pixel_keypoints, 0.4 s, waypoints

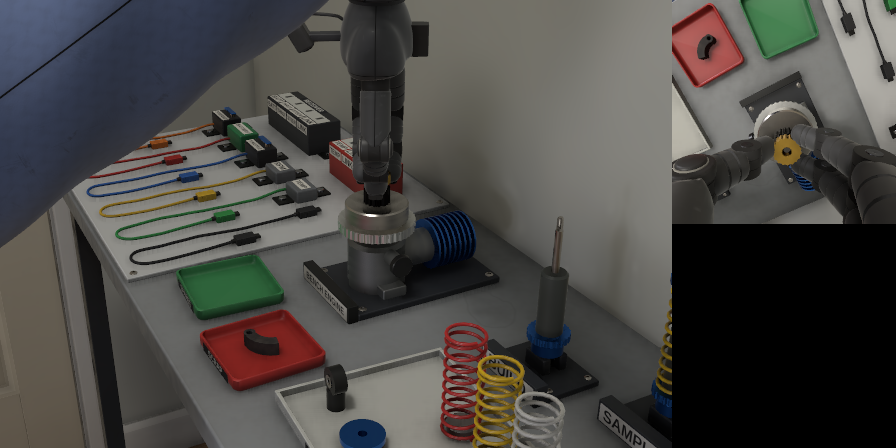R 41 -55 984, 2 89 45, 6 -45 89, 14, tips 0 -19 177, 15 16 178, -15 18 178. Camera 529, -1 -90 -45

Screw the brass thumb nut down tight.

R539249500533422510546414492t500513495i500492496m500491497
